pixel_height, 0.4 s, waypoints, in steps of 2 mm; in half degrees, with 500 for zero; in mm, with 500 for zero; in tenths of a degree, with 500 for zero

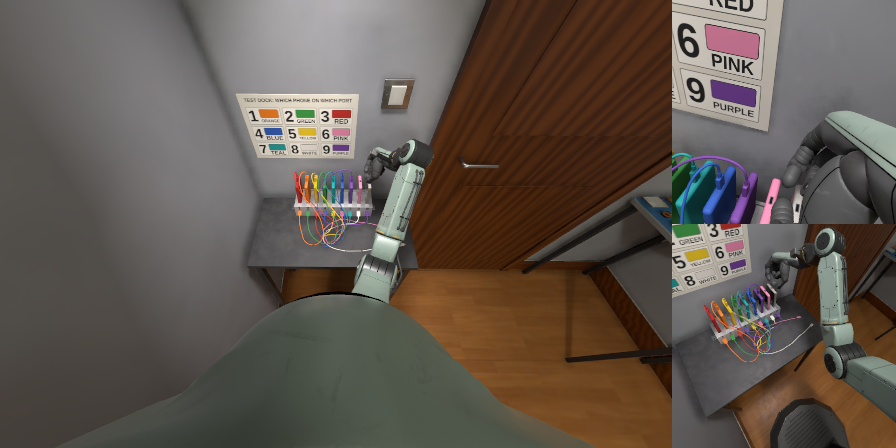R 112 586 635, -44 90 5, 10 0 99, 4, tips 22 39 129, 24 74 131, 8 52 89, -13 48 79. Base. Camera 1573, 0 82 58, 100 0 0

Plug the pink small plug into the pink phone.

R380189487498503481501t500499500i500500500m500500500r500500500 B500500500
